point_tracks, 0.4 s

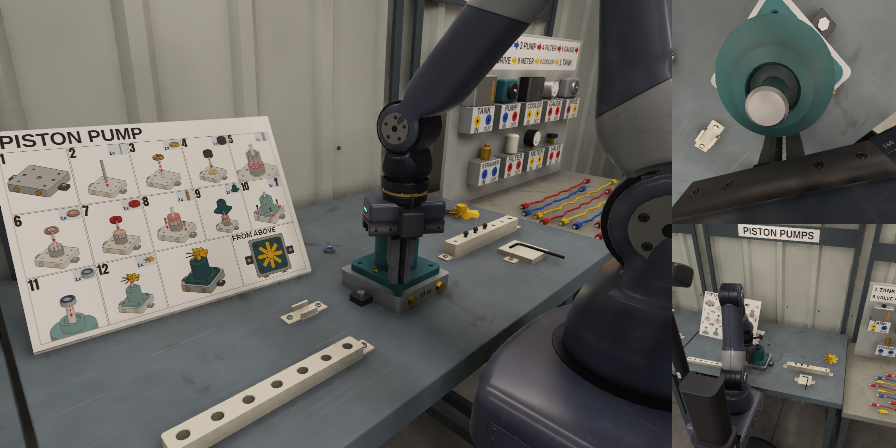R 97 77 658, -1 94 34, 99 -5 16, 8. Base. Camera 352, 1 -94 -34
0: (403.3, 198.0, 0.617)
1: (389.3, 273.6, 0.656)
2: (407.0, 272.4, 0.660)
base: (0.000, 0.000, 0.000)

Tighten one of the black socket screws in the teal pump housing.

0: (401.1, 198.0, 0.618)
1: (390.5, 271.0, 0.665)
2: (401.8, 274.8, 0.653)
